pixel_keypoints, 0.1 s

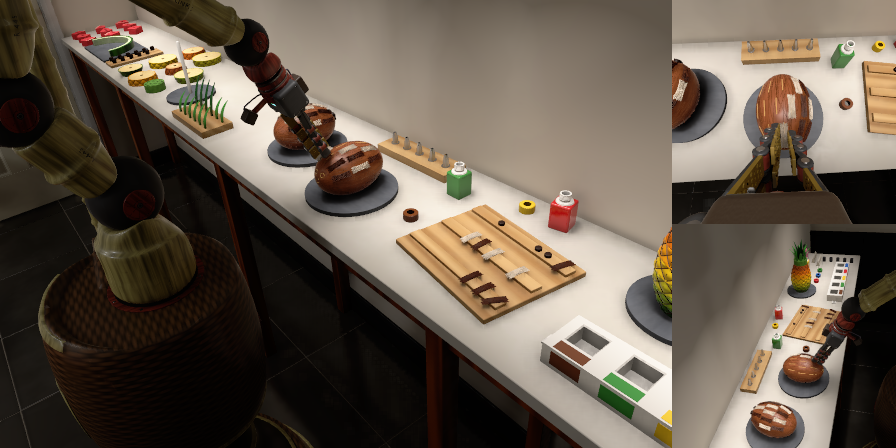R -34 -162 1191, 46 59 66, 56 39 -73, 11. Base. Camera 1510, -11 -83 -55

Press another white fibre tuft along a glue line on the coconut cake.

R454324500480383498487388502 B500500500
